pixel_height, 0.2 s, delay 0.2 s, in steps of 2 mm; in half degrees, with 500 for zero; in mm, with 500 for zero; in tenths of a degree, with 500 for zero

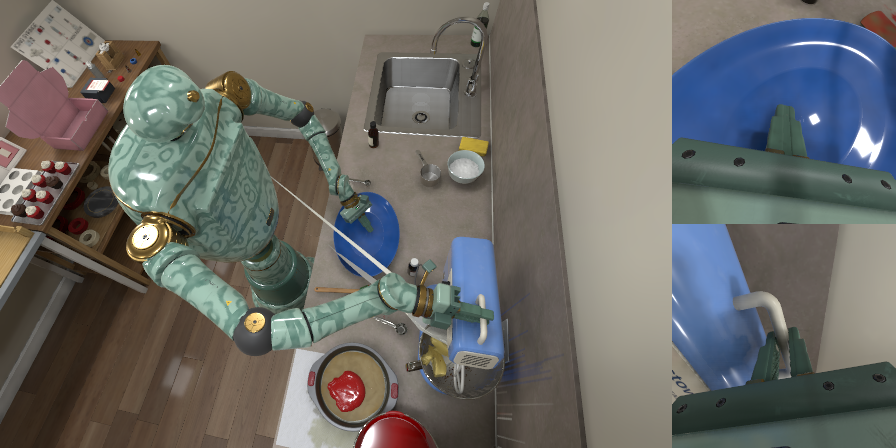R 229 790 171, 96 16 -23, 20 -96 18, 13. L -13 1198 602, 48 70 -52, -74 0 -67, 0. Base. Camera 2130, -10 88 46, 99 12 0

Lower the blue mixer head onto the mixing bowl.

R482322667504501499496 L369228464501500500501 B500500500
